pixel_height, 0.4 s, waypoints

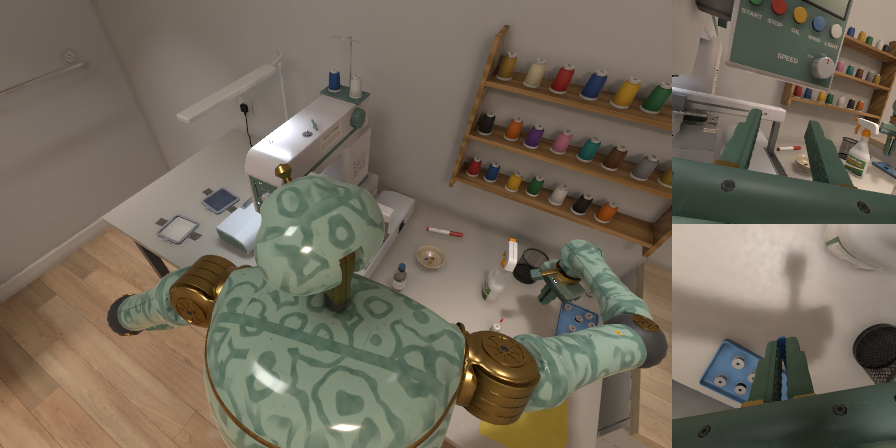R 607 902 518, -1 100 1, -28 -1 96, 7. L -78 780 590, 72 -27 64, 66 -2 -75, 44. Base. Camera 1014, -1 74 67, 100 1 0

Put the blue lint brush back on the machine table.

R528307031501498500494 L310254234 B500500500
